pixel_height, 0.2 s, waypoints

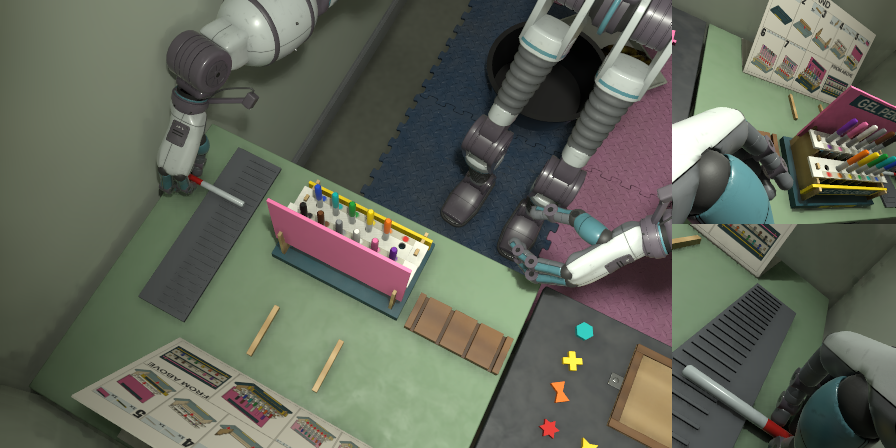R -290 1123 547, -7 100 3, -48 -1 -88, 11, tips 22 41 153, 30 72 155, 6 73 155. L 308 983 378, -65 47 60, 51 -31 80, 40, tips 21 -28 153, 30 -88 155, 6 -88 154. Camera 1147, -1 93 37, 100 1 0

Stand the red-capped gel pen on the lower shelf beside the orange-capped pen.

R191176024500500500489t500504500i500496500m500494500 L530230163500500500501t500501500i500500500m500500500
